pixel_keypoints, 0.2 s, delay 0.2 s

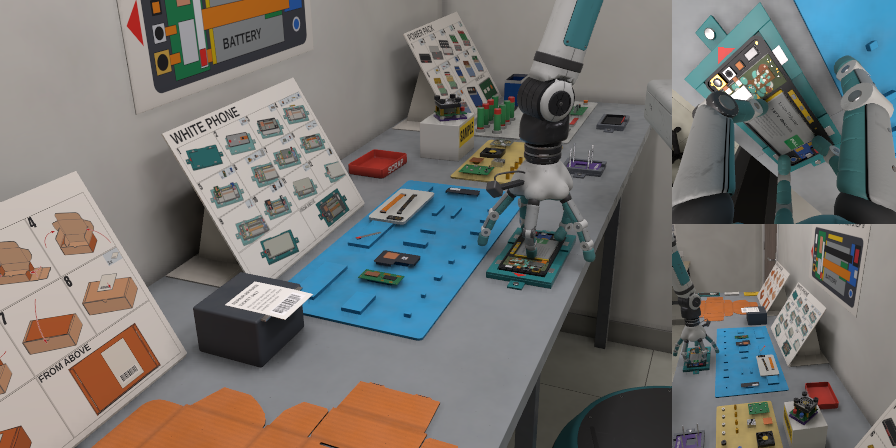R 351 28 1273, 6 91 40, 46 -38 80, 75, tips 0 -43 146, 89 -29 145, 27 38 147, -27 38 146, -91 -29 144. Base. Camera 576, -6 -92 -39

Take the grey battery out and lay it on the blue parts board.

R703424499694536504705508494t500517494i500500500m488482494r509487496l501500500 B500500500
